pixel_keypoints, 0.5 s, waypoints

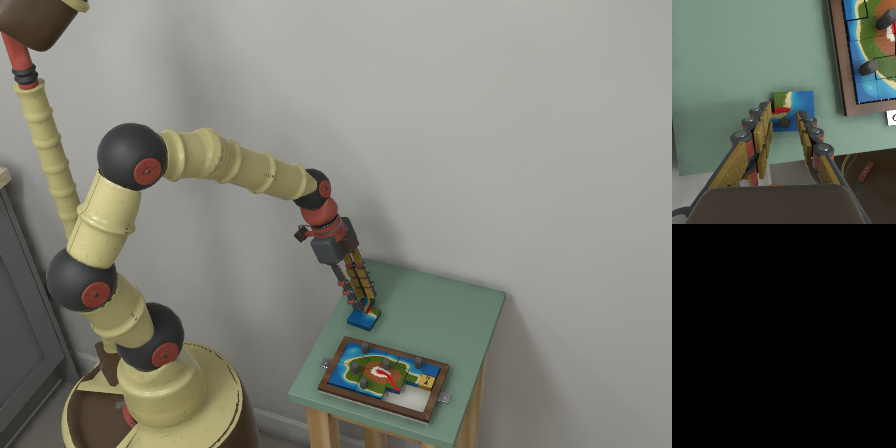R 51 154 1760, 37 80 47, -46 59 -66, 30. Camera 1313, -5 -76 -65

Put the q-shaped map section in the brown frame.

R502545503525605498522615509
